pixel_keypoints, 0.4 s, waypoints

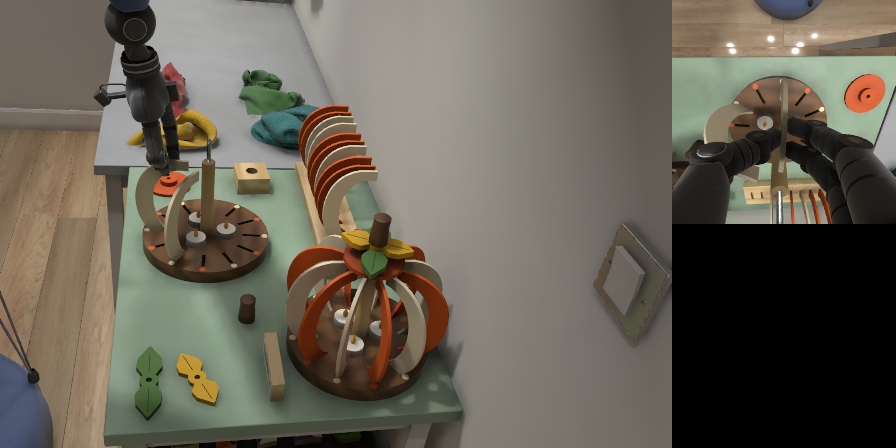R -308 -112 1234, 4 77 64, -11 -63 77, 0, tips 0 -12 175, 15 10 177, -15 9 177. Base. Camera 830, 13 -81 -57

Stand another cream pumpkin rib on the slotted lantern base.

R315318500328411498329400502t500498500i500503500m500503500 B500500500
